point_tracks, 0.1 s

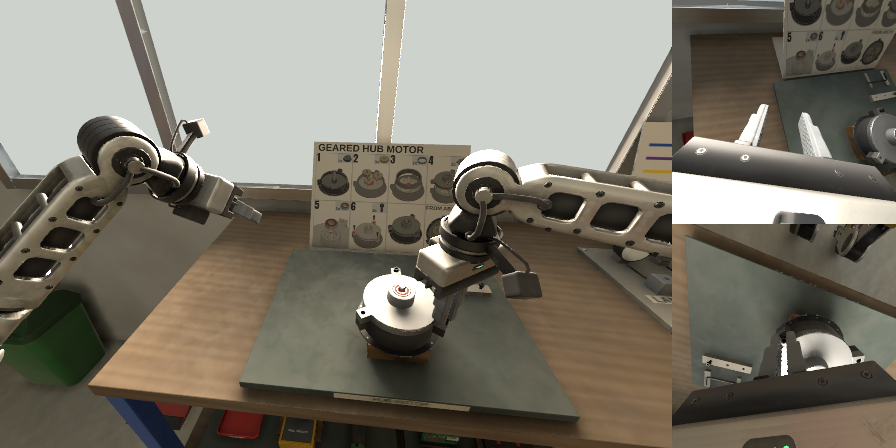R 164 134 399, 0 86 51, -89 23 -39, 9. L -169 -20 481, 34 29 89, 88 24 -41, 44. Base. Camera 442, 0 -86 -51
0: (463.7, 246.8, 0.338)
1: (450.6, 308.3, 0.405)
2: (436.6, 315.1, 0.394)
10: (186.5, 183.9, 0.374)
11: (255.1, 216.0, 0.468)
12: (229.3, 208.1, 0.494)
base: (0.000, 0.000, 0.000)

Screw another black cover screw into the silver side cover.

0: (463.5, 246.6, 0.338)
1: (448.6, 309.3, 0.403)
2: (438.5, 313.7, 0.396)
